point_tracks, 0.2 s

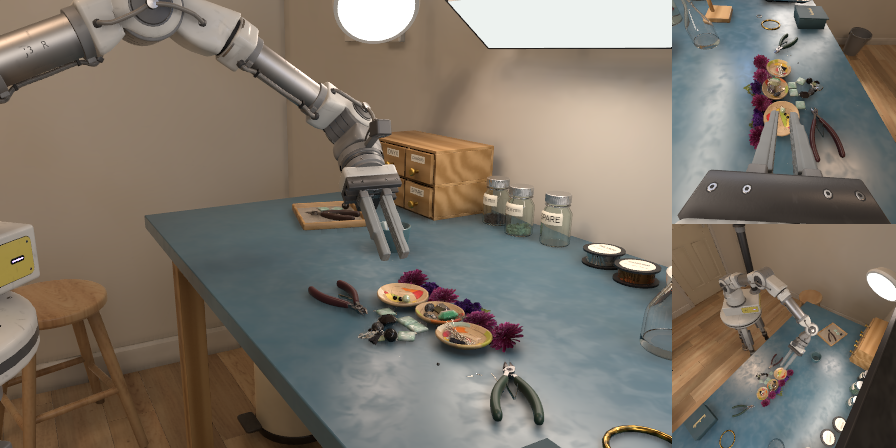R 78 35 850, 24 79 -56, -95 9 -29, 16. Camera 329, -1 -96 -27
0: (368.1, 181.8, 0.917)
1: (404.1, 247.2, 0.855)
2: (379.8, 249.8, 0.845)

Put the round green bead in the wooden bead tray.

0: (368.8, 183.8, 0.915)
1: (405.0, 249.5, 0.853)
2: (380.6, 252.1, 0.843)
